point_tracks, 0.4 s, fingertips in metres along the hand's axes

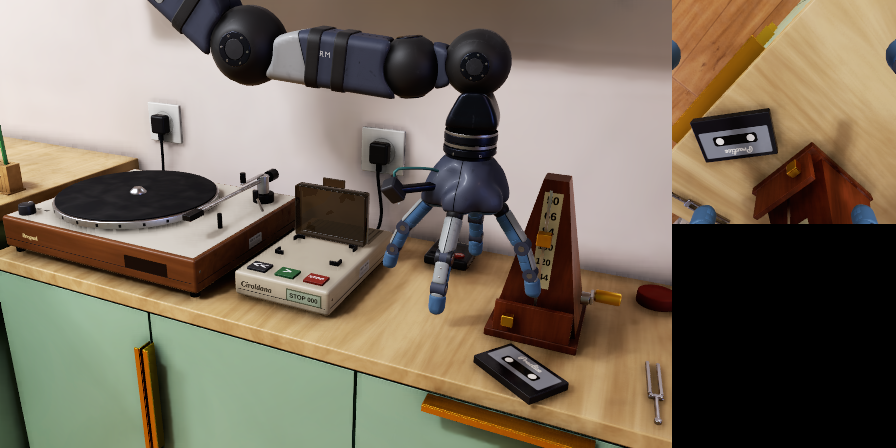R 150 59 777, -1 93 36, 43 -32 84, 150, tips 0 -89 145, 88 0 146, 0 88 145, -89 0 145. Base. Camera 460, 1 -93 -36
0: (465.9, 177.8, 0.733)
1: (436.9, 301.1, 0.705)
2: (474.0, 246.8, 0.849)
3 thumb: (0.000, -0.089, 0.145)
4 index: (0.088, 0.000, 0.146)
5 middle: (0.000, 0.088, 0.145)
6 ring: (-0.089, 0.000, 0.145)
base: (0.000, 0.000, 0.000)

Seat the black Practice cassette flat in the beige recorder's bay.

0: (464.9, 185.5, 0.737)
1: (436.1, 308.4, 0.708)
2: (473.3, 253.2, 0.852)
4 index: (0.089, 0.000, 0.145)
5 middle: (0.000, 0.089, 0.146)
